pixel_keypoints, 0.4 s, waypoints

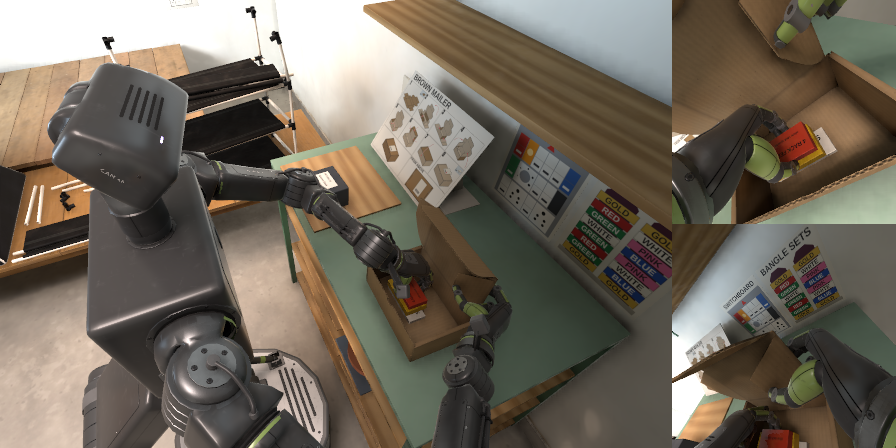R 291 134 778, -16 -51 84, 99 -13 10, 36, tips 14 13 125, 24 64 125, 6 63 126, -10 40 66, -21 39 59. L 184 162 909, 3 67 74, -93 28 -22, 44, tips 16 -17 124, 23 -76 125, 7 -76 125, -10 -43 56, -22 -42 51. Base. Camera 1611, -1 -68 -74

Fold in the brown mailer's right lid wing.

R665657500624596501646590500t501504500i500494501m500499499r500500500l500500500 L578555505563602507580593503t504472494i499516496m499512497r500500500l500500500 B500500500
